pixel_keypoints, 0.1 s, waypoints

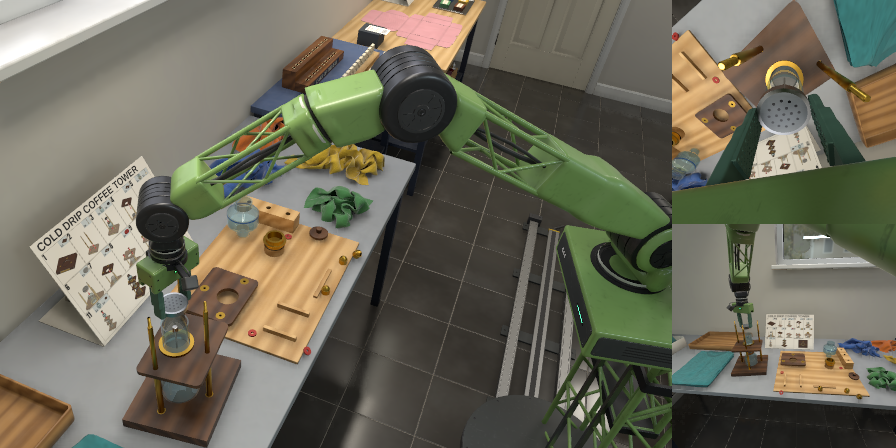R -322 161 1173, -10 77 63, -57 47 -67, 56. Base. Camera 1189, 10 -77 -63

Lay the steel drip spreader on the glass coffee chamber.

R334569514351619511325647517 B500500500
